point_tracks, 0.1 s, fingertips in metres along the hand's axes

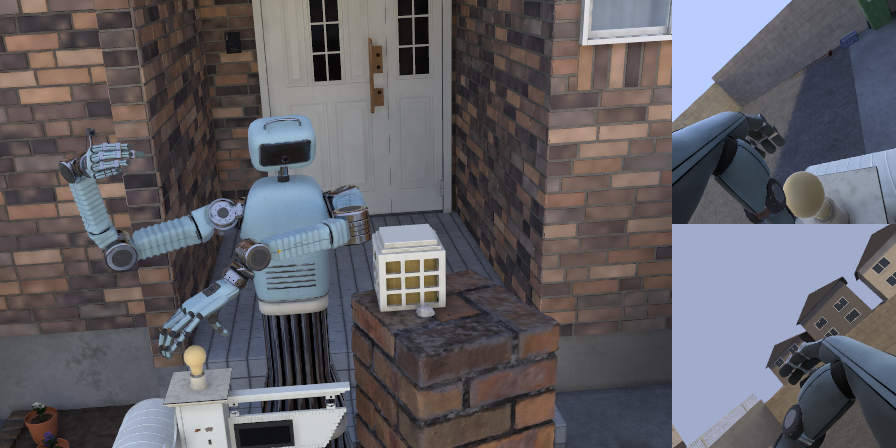R -490 -172 1679, 100 -5 6, 6 2 -100, 108, tips 16 23 126, 25 155 127, 7 155 127, -11 156 122, -28 156 103. L -327 276 1626, 5 94 32, 83 -22 51, 108, tips 16 -14 121, 25 -166 121, 7 -166 121, -12 -164 117, -28 -163 96. Camera 2122, -6 -94 -34
0: (81.1, 154.3, 1.673)
1: (137.7, 153.9, 1.743)
2: (125.2, 149.7, 1.616)
3 thumb: (0.016, 0.023, 0.126)
4 index: (0.025, 0.155, 0.127)
5 middle: (0.007, 0.155, 0.127)
6 ring: (-0.011, 0.156, 0.122)
7 little: (-0.028, 0.156, 0.103)
10: (188.9, 294.3, 1.587)
11: (220.0, 333.0, 1.658)
12: (168.7, 349.6, 1.593)
13 thumb: (0.016, -0.014, 0.121)
14 index: (0.025, -0.166, 0.121)
15 middle: (0.007, -0.166, 0.121)
16 ring: (-0.012, -0.164, 0.117)
17 little: (-0.028, -0.163, 0.096)

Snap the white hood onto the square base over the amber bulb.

0: (81.5, 154.0, 1.674)
1: (138.1, 153.8, 1.744)
2: (125.6, 149.5, 1.616)
10: (199.4, 273.4, 1.587)
11: (225.3, 315.5, 1.659)
12: (176.4, 329.2, 1.579)
13 thumb: (0.016, -0.016, 0.122)
14 index: (0.025, -0.162, 0.123)
15 middle: (0.007, -0.163, 0.122)
17 little: (-0.028, -0.163, 0.097)
